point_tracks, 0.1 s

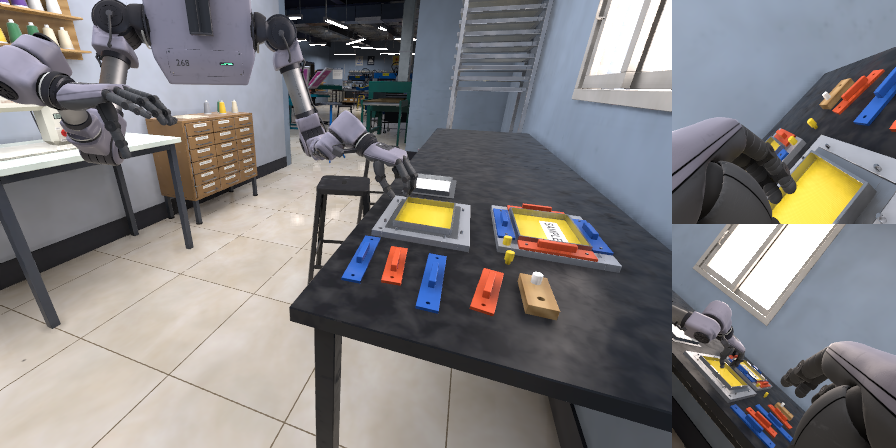R -372 -173 626, 55 75 37, 84 -52 -18, 96, tips 15 -12 123, 26 105 124, 5 106 125, -16 106 122, -40 102 103. L 161 -82 817, 34 91 24, -73 9 68, 28, tips 15 -26 124, 22 -69 125, 5 -69 126, -11 -40 64, -27 -37 57. Base. Camera 1132, 2 -92 -40
0: (95.8, 79.0, 0.582)
1: (124.7, 151.5, 0.636)
2: (167.8, 118.0, 0.616)
3: (0.015, -0.012, 0.123)
4: (0.026, 0.105, 0.124)
5: (0.005, 0.106, 0.125)
6: (-0.016, 0.106, 0.122)
7: (-0.040, 0.102, 0.103)
10: (383.8, 145.9, 0.788)
11: (389.9, 192.6, 0.833)
12: (406.1, 189.6, 0.801)
13: (0.015, -0.026, 0.124)
14: (0.022, -0.069, 0.125)
15: (0.005, -0.069, 0.126)
16: (-0.011, -0.040, 0.064)
17: (-0.027, -0.037, 0.057)
base: (0.000, 0.000, 0.000)

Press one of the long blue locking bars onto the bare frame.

0: (95.6, 78.8, 0.582)
1: (124.6, 151.5, 0.636)
2: (167.7, 117.8, 0.616)
10: (377.7, 147.7, 0.761)
11: (384.1, 195.3, 0.817)
12: (404.8, 192.1, 0.764)
13: (0.015, -0.015, 0.124)
14: (0.023, -0.079, 0.125)
15: (0.005, -0.080, 0.125)
16: (-0.011, -0.040, 0.066)
17: (-0.027, -0.038, 0.058)
